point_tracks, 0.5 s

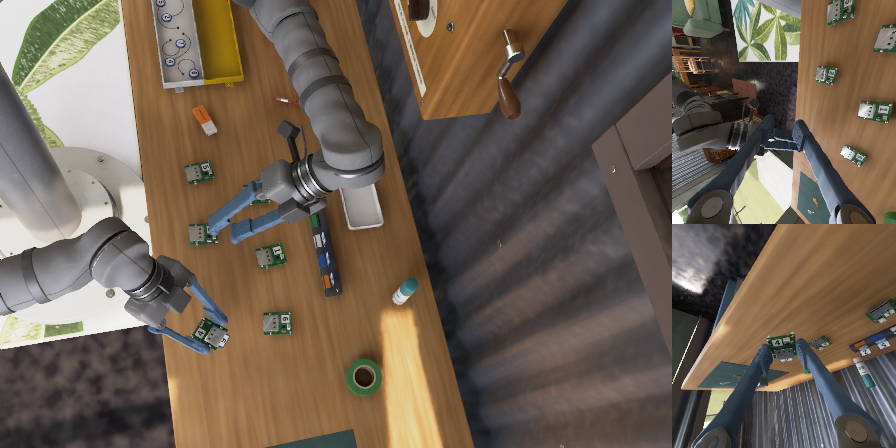R -213 178 1094, 39 56 73, 47 -81 36, 38. L -169 5 1033, -78 41 48, 61 30 73, 30. Camera 1165, 14 -36 -92
0: (165.0, 295.8, 1.006)
1: (197.3, 345.4, 1.084)
2: (216.2, 315.2, 1.105)
10: (283.7, 193.3, 0.976)
11: (238.3, 230.8, 1.051)
12: (215.1, 221.3, 1.015)

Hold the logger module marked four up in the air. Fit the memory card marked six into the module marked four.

0: (190.8, 311.3, 1.022)
1: (207.3, 356.4, 1.108)
2: (226.7, 334.6, 1.125)
10: (283.6, 193.4, 0.976)
11: (238.1, 230.9, 1.052)
12: (214.9, 221.4, 1.015)
